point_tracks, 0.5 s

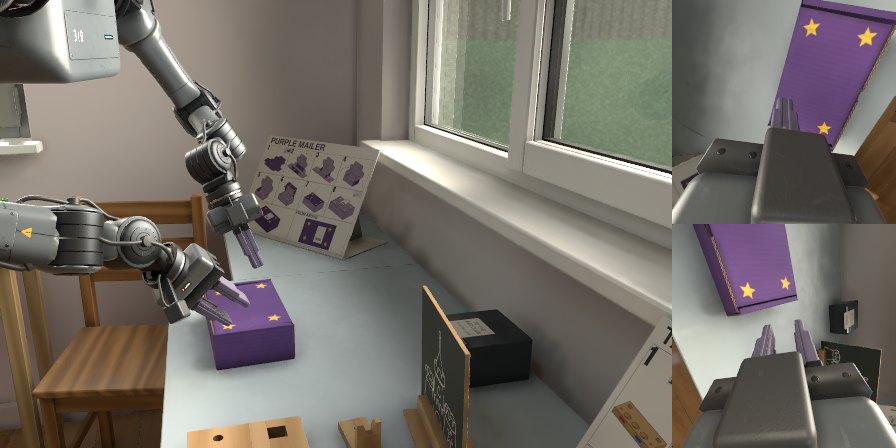R -165 132 948, 56 51 65, 69 -72 -4, 30. L -153 71 1145, 42 91 8, -87 42 -26, 0. Base. Camera 525, -1 -96 -29
0: (174.6, 272.1, 0.870)
1: (219.8, 317.9, 0.949)
2: (241.6, 295.1, 0.947)
10: (228.1, 203.1, 1.136)
11: (250.4, 262.4, 1.143)
12: (259.9, 257.9, 1.148)
base: (0.000, 0.000, 0.000)

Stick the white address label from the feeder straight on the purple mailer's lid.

0: (241.7, 290.5, 0.876)
1: (298.8, 324.3, 0.946)
2: (313.9, 297.3, 0.939)
10: (228.7, 203.5, 1.137)
11: (250.9, 262.8, 1.144)
12: (260.4, 258.3, 1.149)
